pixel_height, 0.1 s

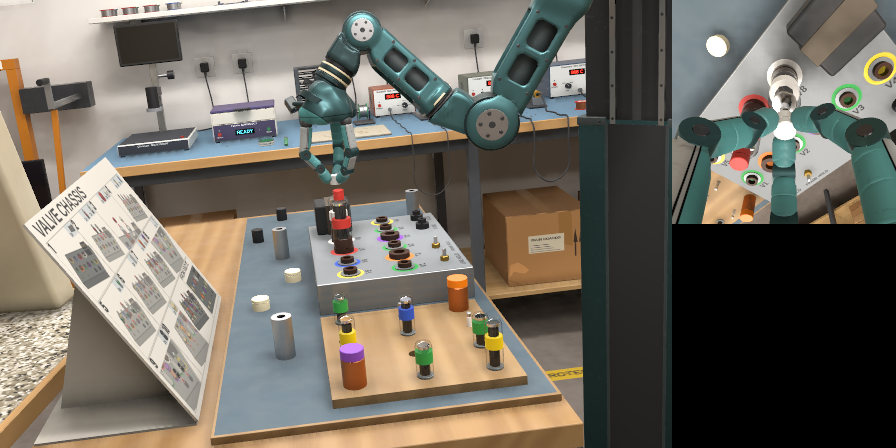R -30 270 1321, 0 100 0, 96 0 27, 12, tips 0 -13 152, 13 7 152, -12 7 152. Base. Camera 452, -3 26 96, 99 10 0

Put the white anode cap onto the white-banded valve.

R334174179500500500488t500513493i484491490m516491490 B500500500
